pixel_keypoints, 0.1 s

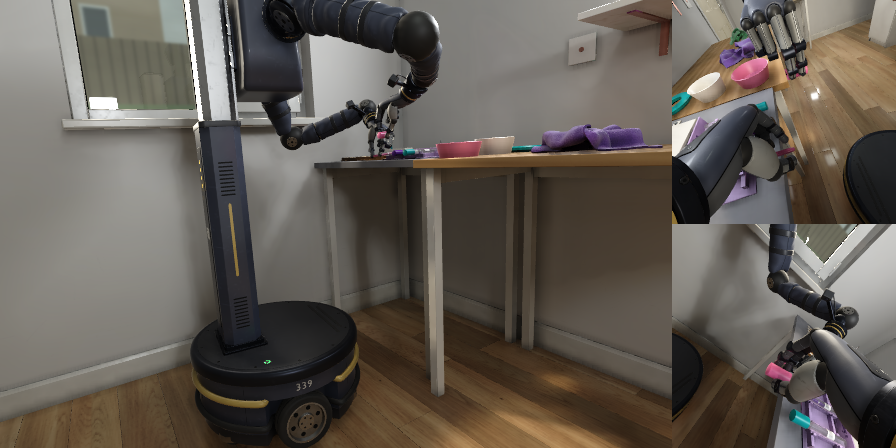R 153 -292 1248, -13 89 43, -58 -42 70, 15, tips 15 30 125, 24 59 126, 6 60 125, -10 43 56, -22 42 51. L 143 -251 1380, -15 98 -11, -63 -1 78, 11, tips 15 -28 124, 15 -65 126, 6 -44 70, -10 -41 62, -22 -40 56. Base. Camera 807, -6 -98 -17

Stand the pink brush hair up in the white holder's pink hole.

R554305500548364504544362496t502513496i498492497m500496498r500500499l501500500 L546345503537394506545391500t500501500i500501500m500500502r500500502l501501503 B500500500
